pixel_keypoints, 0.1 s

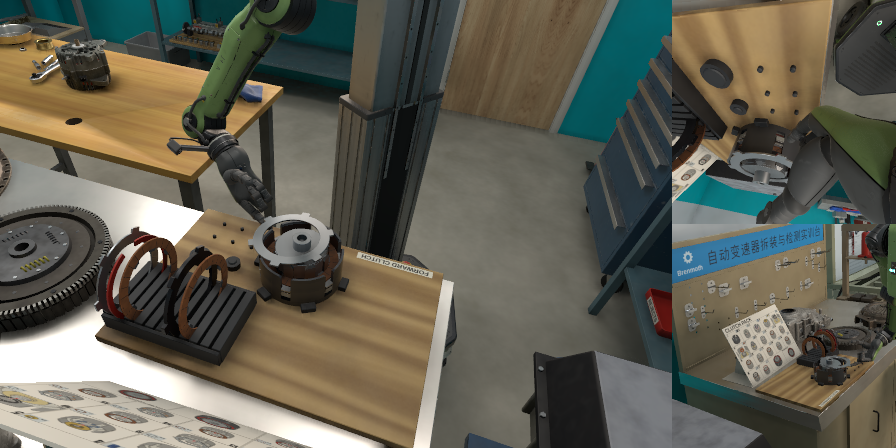R -146 -38 796, 57 44 -69, 22 73 65, 65, tips 16 -6 124, 15 103 125, 6 44 74, -10 40 66. Base. Camera 617, 7 -75 -66

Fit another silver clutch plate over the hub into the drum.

R394438503420452519426495502t500515501i500487501m500500500r500500500 B500500500
